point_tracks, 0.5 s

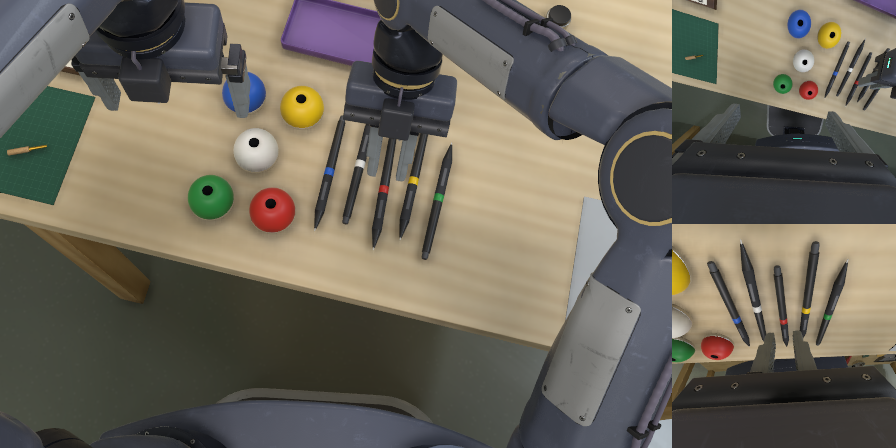R 60 -67 840, -8 68 73, 98 18 -6, 22. L -147 -115 674, 0 31 95, 100 6 -2, 110. Camera 1635, 0 -31 -95
0: (402.3, 79.1, 0.752)
1: (368.9, 161.7, 0.841)
2: (405.0, 168.0, 0.839)
10: (143.1, 23.5, 0.560)
11: (245.5, 101.8, 0.673)
12: (105.1, 93.9, 0.675)

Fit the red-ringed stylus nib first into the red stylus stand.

0: (398.8, 94.2, 0.775)
1: (366.6, 173.0, 0.864)
2: (401.7, 179.2, 0.861)
10: (143.0, 23.7, 0.560)
11: (245.5, 101.9, 0.673)
12: (105.1, 94.0, 0.675)
